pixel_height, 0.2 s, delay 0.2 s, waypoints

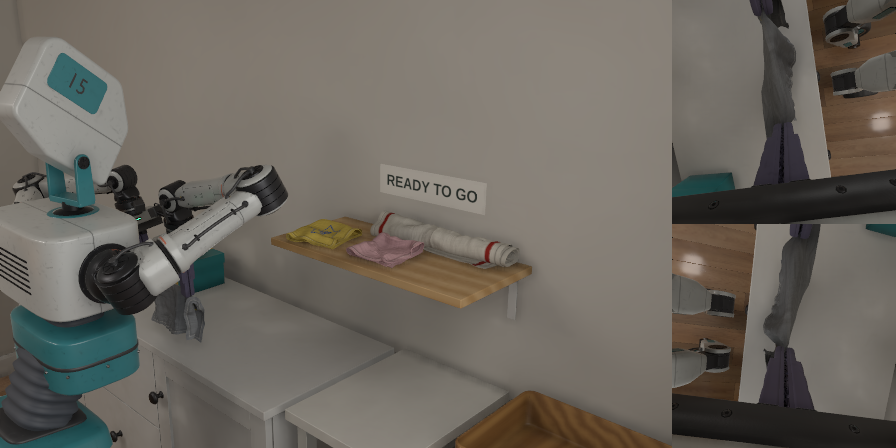R -370 646 1603, -1 98 21, 71 -14 69, 2. L -493 646 1725, 20 98 -2, -72 14 -69, 2. Base. Camera 839, 0 29 96, 100 1 0

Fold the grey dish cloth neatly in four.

R187290192500500500501 L150272192500500500503 B500500500
